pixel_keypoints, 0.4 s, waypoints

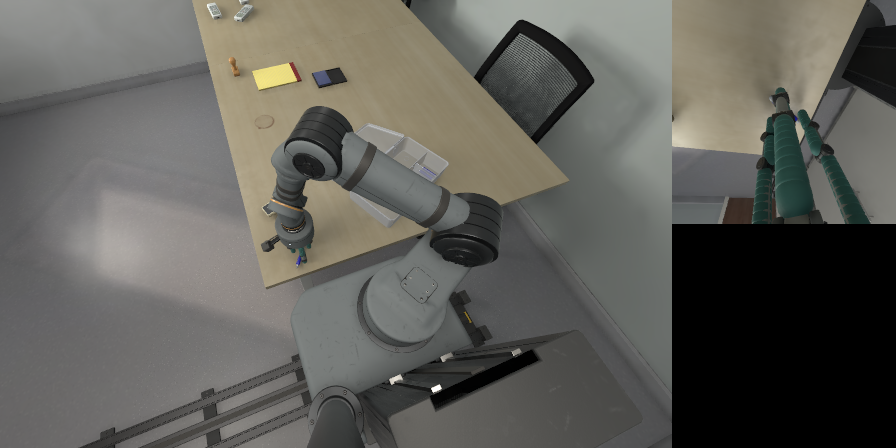R -110 89 905, 0 47 88, 98 19 -10, 45. Base. Camera 875, 0 -47 -88

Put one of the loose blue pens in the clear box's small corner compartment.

R461523507456543506475549506 B500500500
